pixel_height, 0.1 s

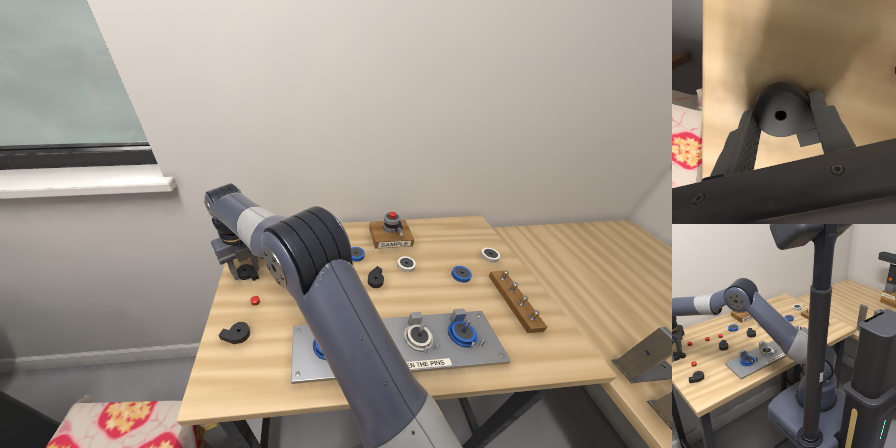R -246 566 512, 0 100 0, 83 0 56, 46. Base. Camera 583, 0 62 79, 100 0 0

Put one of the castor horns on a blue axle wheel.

R244266030500500500491
